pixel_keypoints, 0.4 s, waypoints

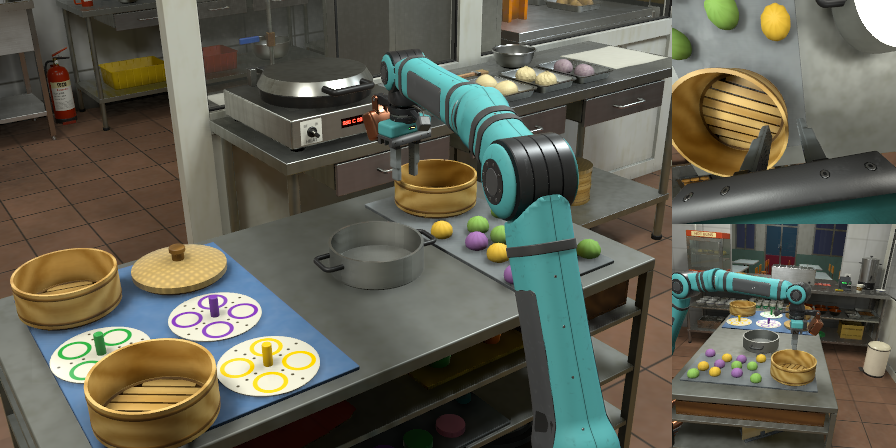R 150 -113 1746, 4 91 41, -81 27 -52, 36. Base. Camera 736, -4 -91 -42

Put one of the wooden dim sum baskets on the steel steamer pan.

R568375509577448509559458509
